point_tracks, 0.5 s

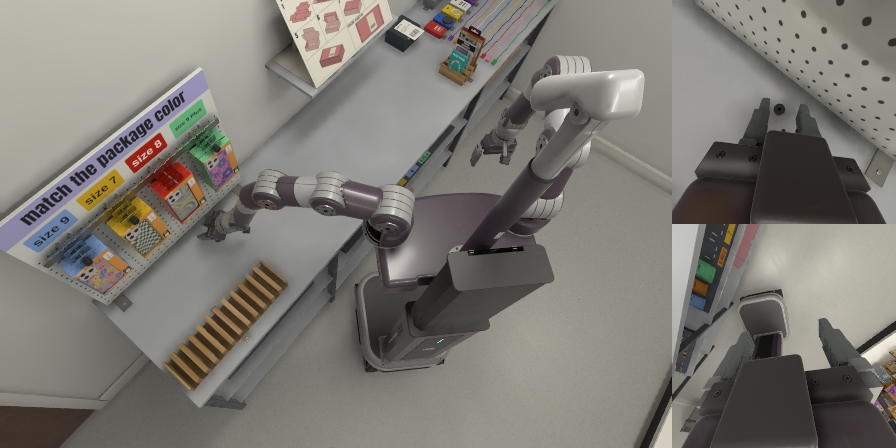R 520 -218 1454, -2 42 91, 99 -8 6, 94. L -462 24 1494, -71 18 68, 16 -90 41, 40. Base. Camera 1435, 2 -42 -91
0: (500.3, 138.2, 1.345)
1: (470.9, 160.5, 1.451)
2: (503.4, 158.0, 1.458)
10: (221.6, 223.7, 1.412)
11: (205.8, 222.2, 1.506)
12: (200.9, 237.6, 1.481)
base: (0.000, 0.000, 0.000)

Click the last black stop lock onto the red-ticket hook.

0: (500.4, 138.4, 1.345)
1: (471.0, 160.6, 1.451)
2: (503.4, 158.1, 1.458)
10: (220.0, 223.9, 1.416)
11: (204.4, 222.5, 1.510)
12: (199.5, 237.8, 1.486)
